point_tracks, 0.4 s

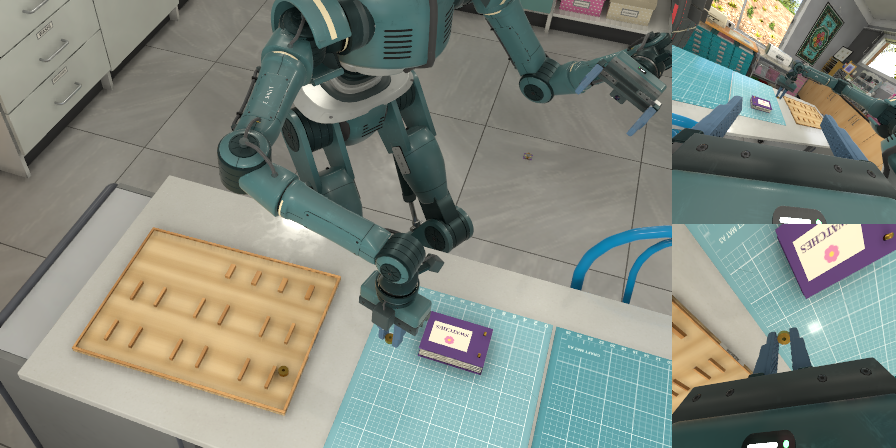R 95 192 1263, -1 67 74, 80 45 -39, 17. L 502 -214 1350, -65 60 -46, -73 -67 17, 110. Base. Camera 1136, 0 -67 -74
0: (395.1, 292.4, 1.175)
1: (381.0, 328.9, 1.271)
2: (398.9, 339.8, 1.256)
10: (637.2, 73.8, 1.405)
11: (579.4, 84.4, 1.361)
12: (635.0, 129.5, 1.339)
base: (0.000, 0.000, 0.000)

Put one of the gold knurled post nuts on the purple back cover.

0: (457.9, 284.8, 1.185)
1: (440.4, 324.3, 1.277)
2: (457.1, 329.6, 1.270)
10: (637.3, 73.5, 1.404)
11: (579.4, 84.1, 1.360)
12: (635.0, 129.2, 1.339)
